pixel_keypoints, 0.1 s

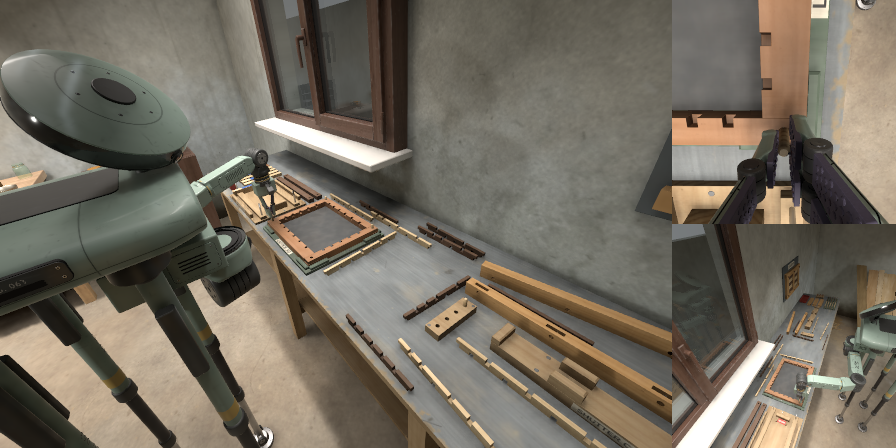R -280 -52 1301, 12 84 52, -83 37 -41, 9. Base. Camera 672, -12 -85 -52

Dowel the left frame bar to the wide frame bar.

R428442498438477501429482496 B500500500
